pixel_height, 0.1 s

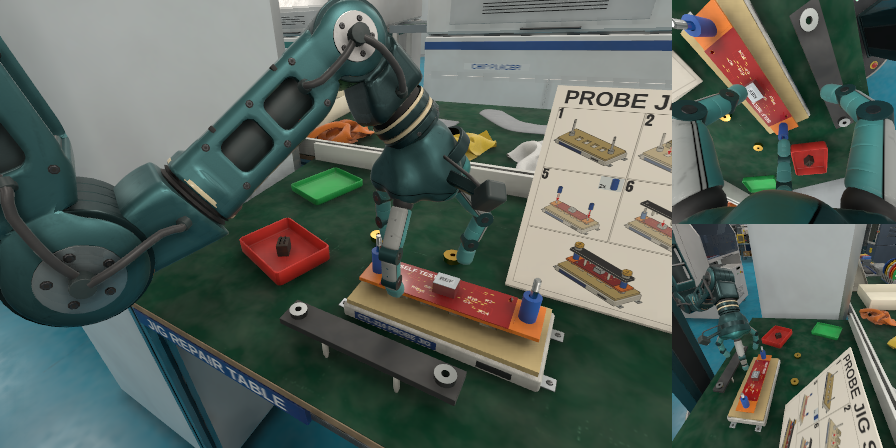R 74 275 353, 1 100 0, -100 1 4, 95, tips 0 -56 152, 48 28 153, -48 28 152. Base. Camera 408, -4 53 84, 100 8 0

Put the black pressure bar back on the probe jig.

R380279123500500501501t500500500i500500500m500501500 B500500500
